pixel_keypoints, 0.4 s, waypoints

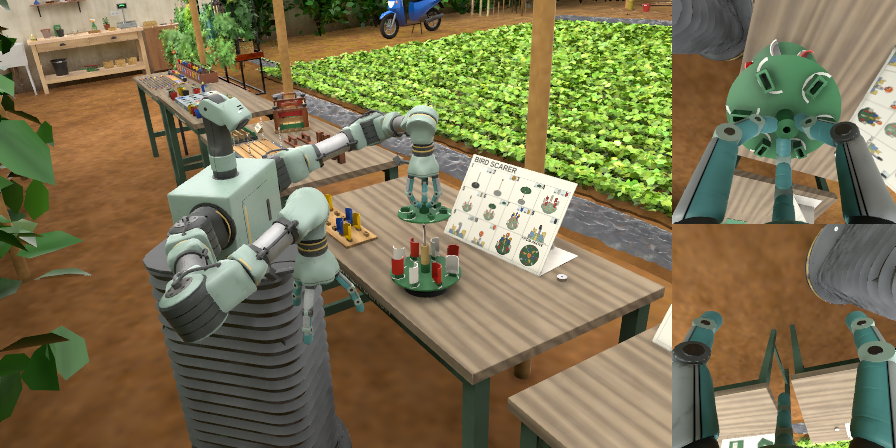R -31 187 1186, 10 90 42, 30 -43 85, 142, tips 0 -82 147, 71 41 147, -71 41 147. L 255 -62 1654, 9 90 42, 20 -43 88, 19, tips 0 21 147, 13 -9 145, -13 -8 145. Base. Camera 942, -9 -90 -42

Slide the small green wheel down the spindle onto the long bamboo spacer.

R478557500 L586415497587469497586475505t500473485i491519491m511520489 B500500500
